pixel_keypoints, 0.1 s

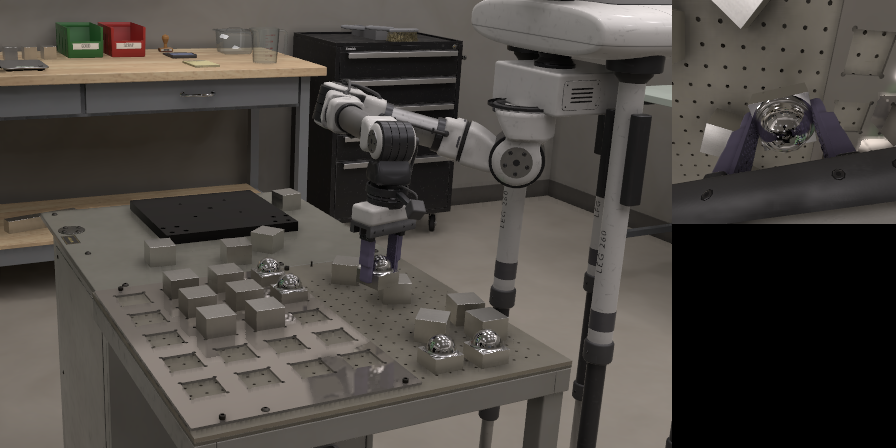R 72 80 1596, -8 96 28, -72 14 -68, 51. Base. Camera 619, 4 -96 -29

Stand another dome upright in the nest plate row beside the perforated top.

R518464496525563493495570500
